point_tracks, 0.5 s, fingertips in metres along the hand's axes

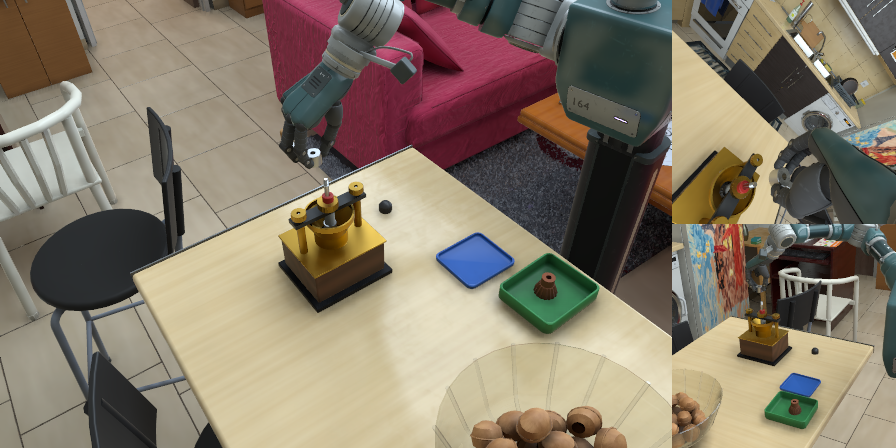R -33 -108 921, -2 65 76, -82 42 -38, 16, tips 15 32 124, 24 63 125, 5 64 125, -10 43 56, -22 41 51. Camera 796, -7 -74 -67
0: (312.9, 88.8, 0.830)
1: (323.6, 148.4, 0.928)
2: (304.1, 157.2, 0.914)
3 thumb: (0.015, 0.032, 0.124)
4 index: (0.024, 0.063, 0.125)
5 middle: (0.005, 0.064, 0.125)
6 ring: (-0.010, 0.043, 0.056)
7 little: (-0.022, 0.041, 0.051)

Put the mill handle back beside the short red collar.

0: (323.4, 96.6, 0.831)
1: (329.5, 156.3, 0.927)
2: (318.0, 161.5, 0.919)
3 thumb: (0.016, 0.049, 0.118)
4 index: (0.023, 0.055, 0.122)
5 middle: (0.006, 0.055, 0.122)
6 ring: (-0.011, 0.043, 0.056)
7 little: (-0.021, 0.041, 0.051)
